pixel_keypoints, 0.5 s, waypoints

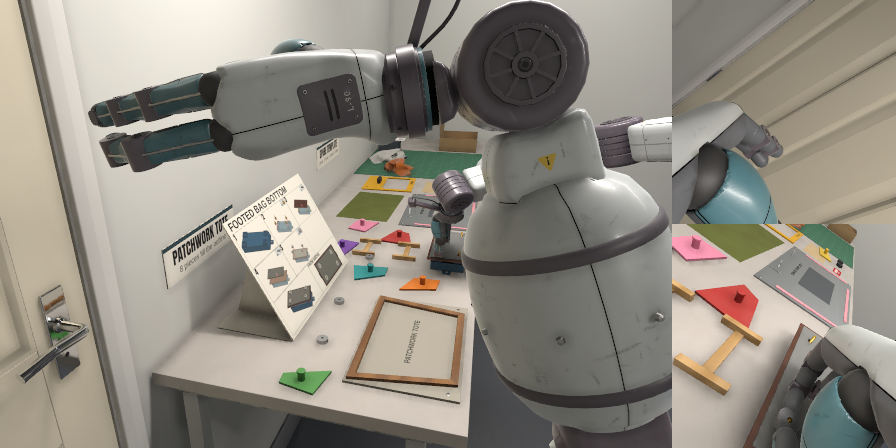R 297 83 1404, -1 93 36, 25 -35 90, 8, tips 24 38 133, 27 77 135, 9 56 79. L -120 -106 408, -73 -16 67, 65 -45 61, 119, tips 21 14 152, 30 -130 154, 6 -130 154. Base. Camera 636, -1 -93 -36

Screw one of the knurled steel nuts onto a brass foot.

R604484497599543504603541492t501506497i501495498m500500500 L452306501420278501282351502t500500500i500500500m500500500 B500500500
